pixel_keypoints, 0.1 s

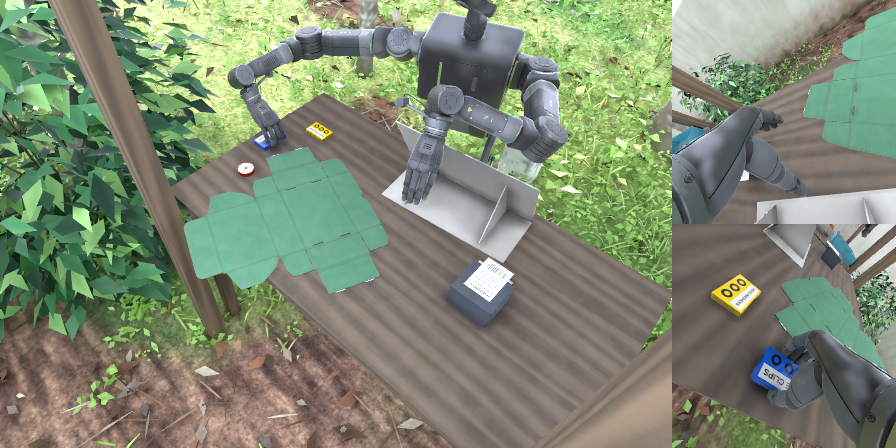R -224 -309 1653, 0 63 78, 72 54 -44, 53, tips 15 12 124, 21 80 125, 4 81 125, -12 81 122, -28 77 109. L 206 -108 1234, 1 63 77, 44 -70 57, 96, tips 15 12 123, 21 -106 124, 4 -106 125, -13 -107 122, -28 -104 102. Base. Camera 1898, -1 -64 -77

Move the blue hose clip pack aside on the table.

R432325500430361499442373501t500499500i500501500m500501500r500501500l500500500 L583385500585416500569459500
